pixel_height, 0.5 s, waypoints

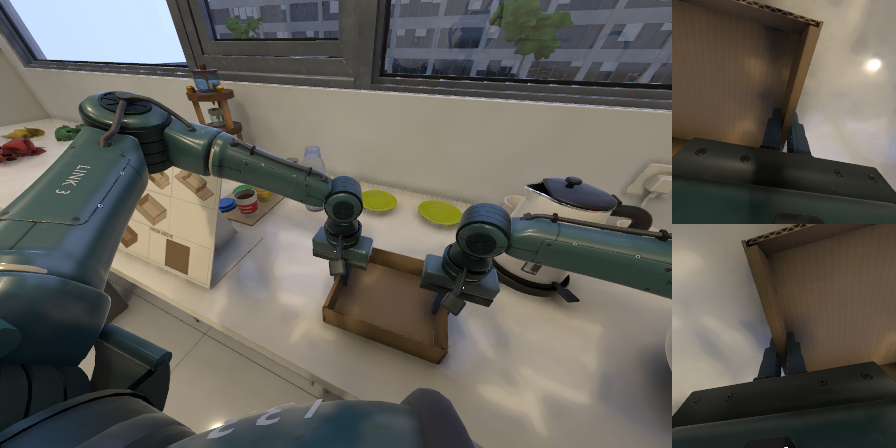R 210 412 247, 0 100 1, -94 0 35, 9. L 13 407 319, 0 100 0, -94 0 35, 9. Base. Head 20 38. Camera 437, 0 62 78, 100 0 0

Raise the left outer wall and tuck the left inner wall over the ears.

R438311014499500500491 L341281014500500500491 B500500500
